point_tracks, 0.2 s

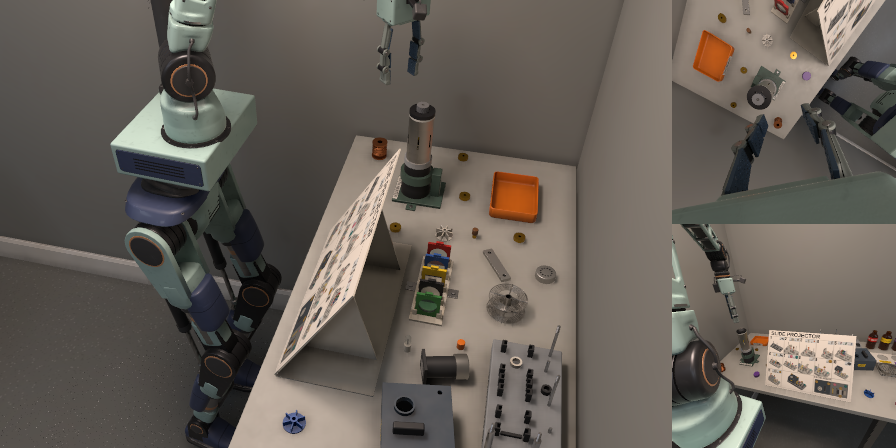R 137 -333 1519, 0 75 66, -84 36 -40, 61. Base. Camera 1109, 0 -75 -66
0: (401.9, 15.9, 1.439)
1: (413.6, 63.4, 1.535)
2: (383.1, 73.7, 1.502)
base: (0.000, 0.000, 0.000)

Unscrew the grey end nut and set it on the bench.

0: (409.5, 23.5, 1.453)
1: (420.3, 74.3, 1.535)
2: (392.1, 76.0, 1.531)
